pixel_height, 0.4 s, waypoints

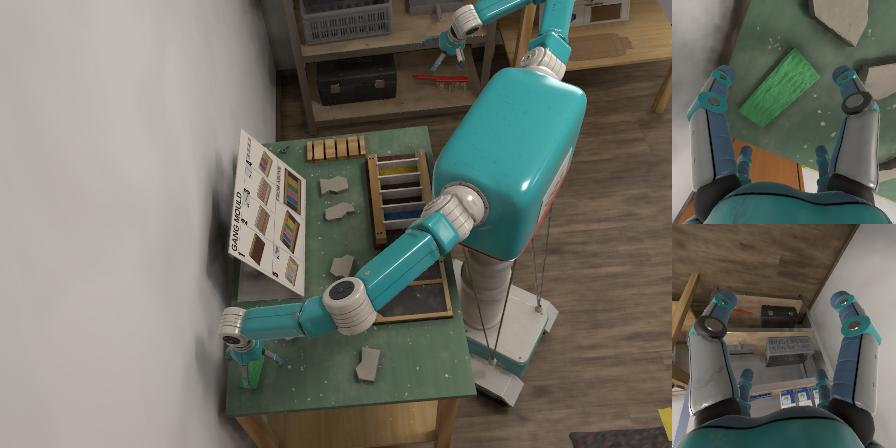R 204 1366 1581, -28 89 37, -80 -42 42, 123, tips 0 -68 124, 68 0 124, 0 68 123, -68 0 124. L -366 1470 596, 0 100 0, 17 0 99, 126, tips 0 70 123, 69 0 123, 0 -70 123, -70 0 123. Base. Camera 1509, -9 82 56, 99 11 0

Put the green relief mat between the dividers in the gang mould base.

R441054142500500500499i500500500m500500500r501500501 L251363017500498500500t500499500i500500500m500500500r500500500
